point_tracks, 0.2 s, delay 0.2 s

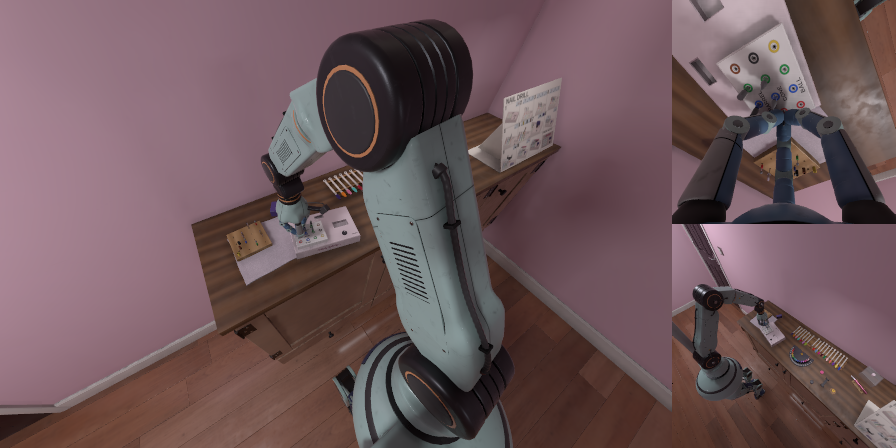R -119 23 702, 0 62 79, -60 63 -49, 1, tips 0 -9 146, 7 4 146, -8 4 146. Base. Head -31 52. Camera 645, 0 -62 -78
0: (291.0, 204.2, 0.607)
1: (299.2, 228.2, 0.707)
2: (294.6, 232.5, 0.697)
3: (0.000, -0.009, 0.146)
4: (0.007, 0.004, 0.146)
5: (-0.008, 0.004, 0.146)
base: (0.000, 0.000, 0.000)
head: (-0.548, 0.899)

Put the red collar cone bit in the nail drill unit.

0: (291.0, 204.4, 0.608)
1: (299.9, 227.7, 0.709)
2: (294.0, 233.2, 0.696)
3: (0.000, -0.011, 0.145)
4: (0.010, 0.005, 0.145)
5: (-0.010, 0.006, 0.145)
